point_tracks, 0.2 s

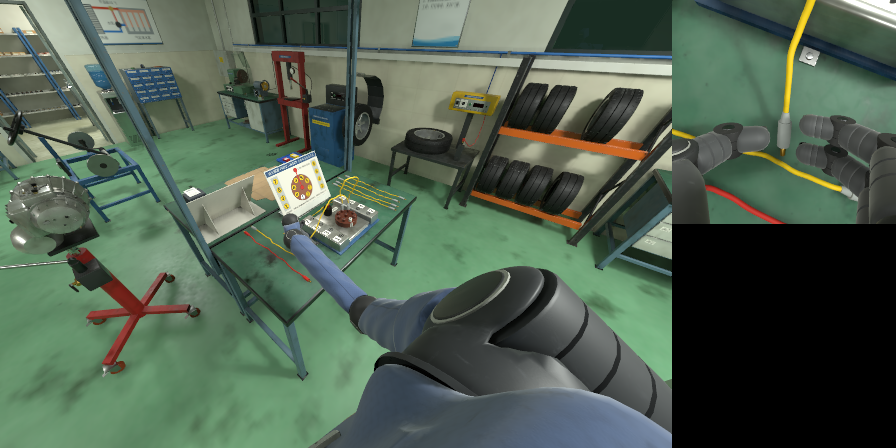R -176 128 1226, 10 53 84, 93 26 -27, 26, tips 0 -25 158, 15 23 160, -15 23 160. Base. Head -40 39. Camera 1734, 0 -77 -64
0: (297.4, 236.0, 1.125)
1: (299.1, 245.3, 1.232)
2: (306.5, 247.7, 1.220)
3: (0.000, -0.025, 0.158)
4: (0.015, 0.023, 0.160)
5: (-0.015, 0.023, 0.160)
base: (0.000, 0.000, 0.000)
head: (-0.698, 0.689)

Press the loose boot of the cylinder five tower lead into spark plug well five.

0: (297.5, 235.9, 1.125)
1: (299.1, 245.2, 1.233)
2: (306.6, 247.6, 1.220)
4: (0.015, 0.024, 0.161)
head: (-0.696, 0.690)
